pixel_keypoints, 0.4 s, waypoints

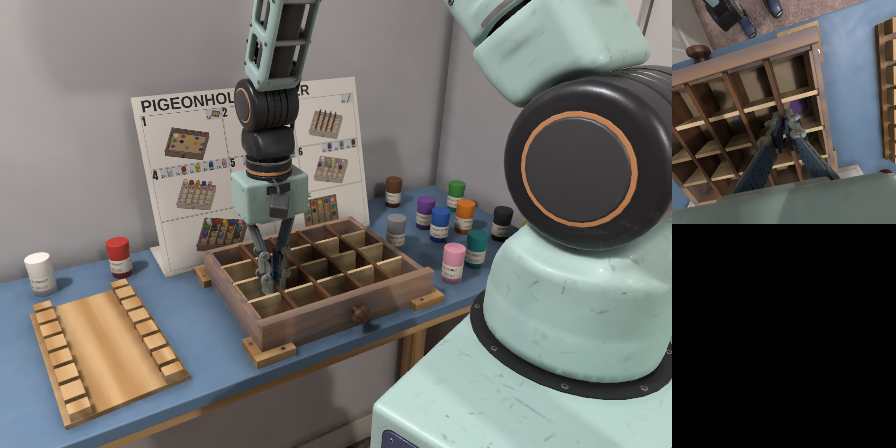R -96 92 814, -2 90 44, -86 21 -46, 5. Camera 489, 2 -90 -44

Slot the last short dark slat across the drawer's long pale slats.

R434484501449583506425594496
